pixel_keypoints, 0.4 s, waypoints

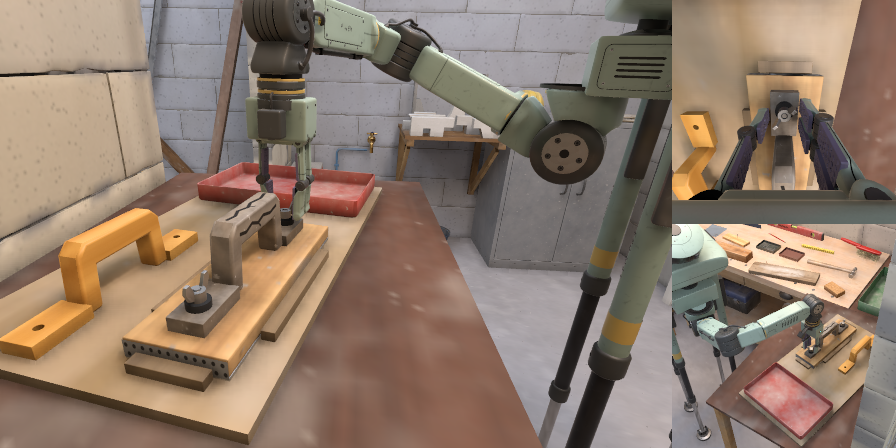R -76 -33 585, -2 92 38, 97 11 -22, 38. Base. Camera 1169, 2 -92 -38

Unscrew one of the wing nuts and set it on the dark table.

R446342500442468480454464519 B500500500
